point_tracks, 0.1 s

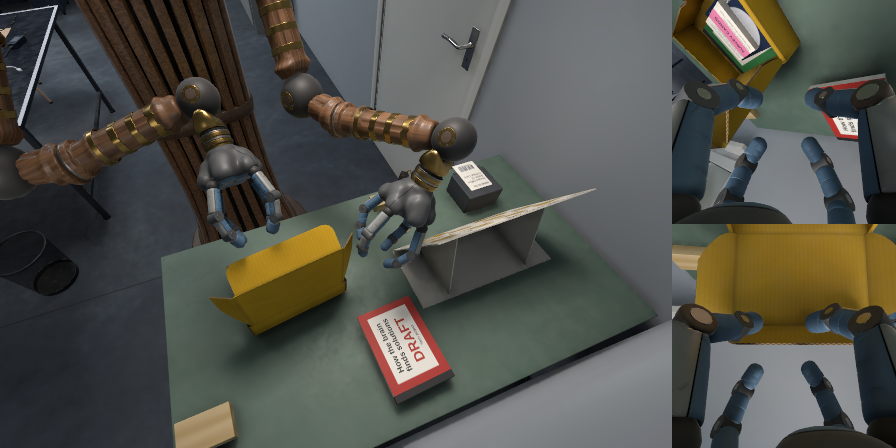R -165 15 671, 37 92 10, 82 -28 -50, 69, tips 0 -44 179, 45 0 179, 0 44 179, -51 0 179. L 91 53 748, -47 75 46, 64 -8 76, 69, tips 0 44 179, 45 0 179, 0 -44 178, -45 0 179. Base. Camera 849, -2 -58 -81
0: (231.2, 175.8, 0.659)
1: (240.2, 236.1, 0.693)
2: (270.5, 224.5, 0.649)
3: (0.000, -0.044, 0.179)
4: (0.045, 0.000, 0.179)
5: (0.000, 0.044, 0.179)
6: (-0.051, 0.000, 0.179)
10: (404.5, 205.4, 0.692)
11: (385.1, 243.8, 0.782)
12: (363.8, 248.9, 0.714)
13: (0.000, 0.044, 0.179)
14: (0.045, 0.000, 0.179)
15: (0.000, -0.044, 0.178)
16: (-0.045, 0.000, 0.179)
base: (0.000, 0.000, 0.000)

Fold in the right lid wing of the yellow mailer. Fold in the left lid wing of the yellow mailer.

0: (216.3, 175.0, 0.641)
1: (228.8, 234.9, 0.687)
2: (259.8, 224.1, 0.644)
5: (0.000, 0.045, 0.179)
6: (-0.046, 0.000, 0.179)
10: (404.8, 205.4, 0.693)
11: (385.4, 243.7, 0.783)
12: (364.1, 248.8, 0.715)
15: (0.000, -0.045, 0.178)
16: (-0.044, 0.000, 0.179)
